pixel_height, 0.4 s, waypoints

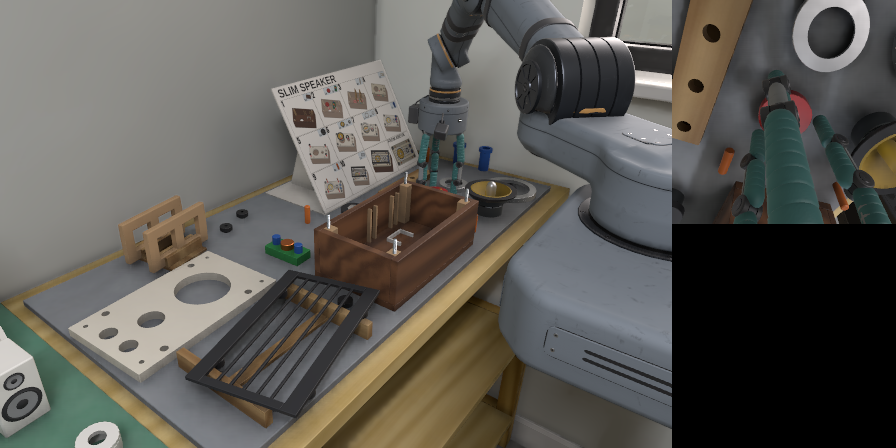R 222 487 1094, 0 100 -1, 86 0 51, 62. Base. Camera 524, 0 47 89, 100 0 0

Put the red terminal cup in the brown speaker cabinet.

R435188037500500500486
